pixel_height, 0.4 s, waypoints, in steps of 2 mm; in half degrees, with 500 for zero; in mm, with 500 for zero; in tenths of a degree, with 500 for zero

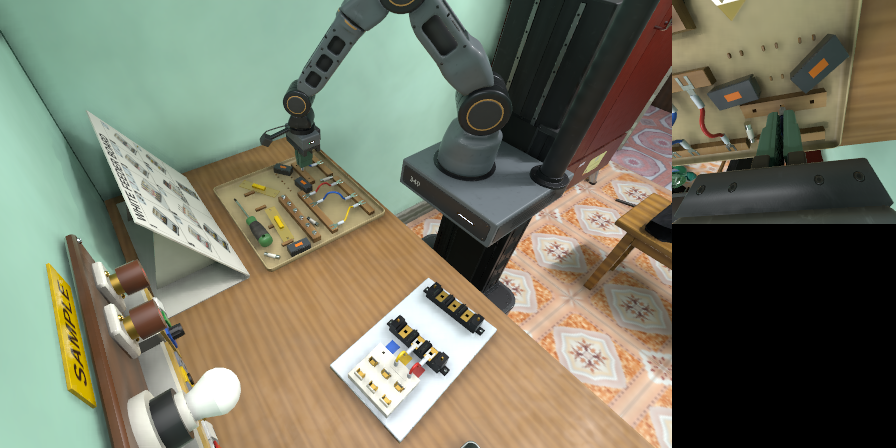R -89 632 860, 0 100 0, -56 0 83, 5. Base. Camera 1484, 0 72 70, 100 0 0

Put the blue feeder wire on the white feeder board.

R305150451500500500499 B500500500
